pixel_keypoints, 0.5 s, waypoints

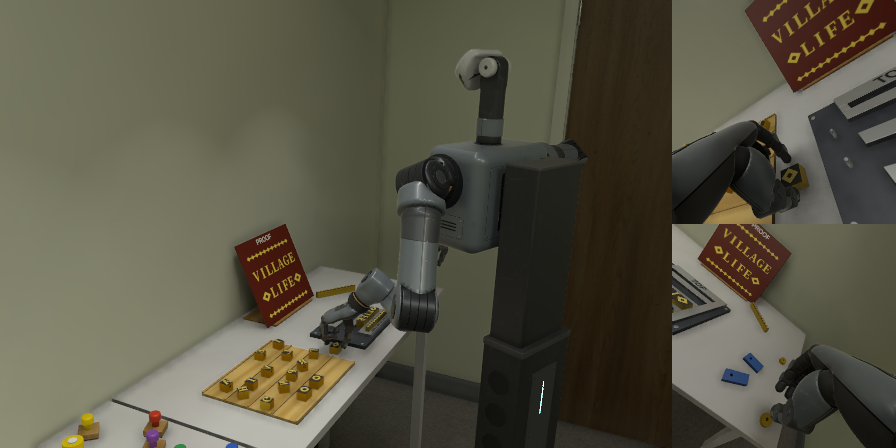R 344 130 2126, -3 96 28, -90 -15 42, 16, tips 17 31 124, 25 63 125, 6 63 125, -13 41 67. L -3 335 1719, -5 96 28, 99 9 -14, 19, tips 16 -22 123, 26 -71 125, 6 -44 74, -13 -40 67. Base. Camera 1613, 2 -96 -27

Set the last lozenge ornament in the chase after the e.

R599505500600555501594552499t500500500i500500500m500499500r500500498 L500618500503677501492676500t501495500i500505500m500500500r500500500 B500500500
